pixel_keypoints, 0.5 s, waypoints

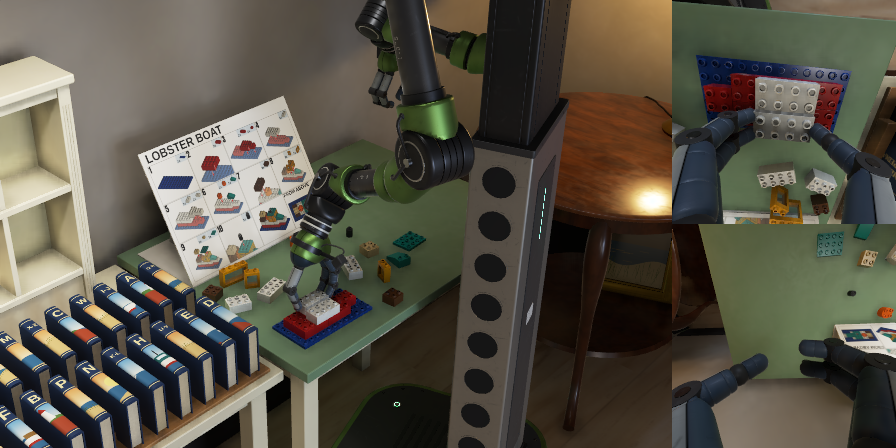R 132 -281 2360, 0 86 52, -64 39 -66, 30, tips 0 -24 130, 12 23 131, -12 23 131. L -50 145 2036, 0 86 51, -70 36 -61, 57, tips 0 36 145, 12 -38 146, -12 -38 146. Base. Camera 1967, 1 -86 -51

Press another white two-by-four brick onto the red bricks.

R557246500563313501548325499t500500500i500500500m500500500 L474538502463622504486603500t500468490i500528493m500528493 B500500500
